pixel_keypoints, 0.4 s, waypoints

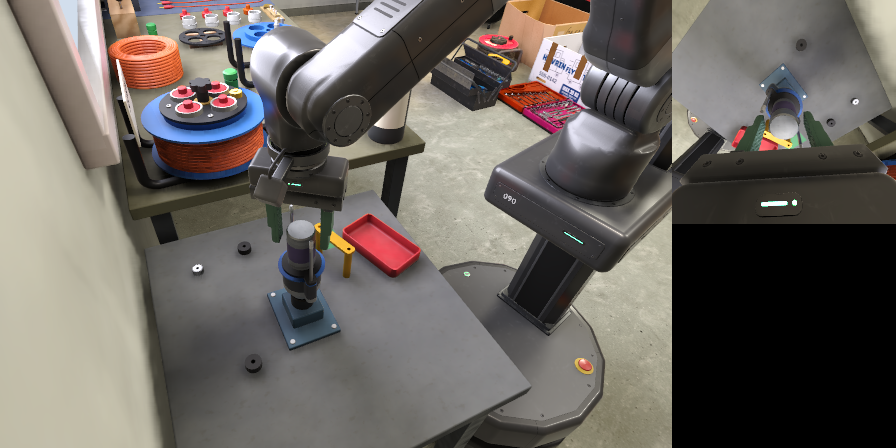R -47 15 555, -4 72 69, -99 -14 9, 55. Base. Camera 1265, 4 -73 -69

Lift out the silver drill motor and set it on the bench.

R463412509477521511452516504 B500500500
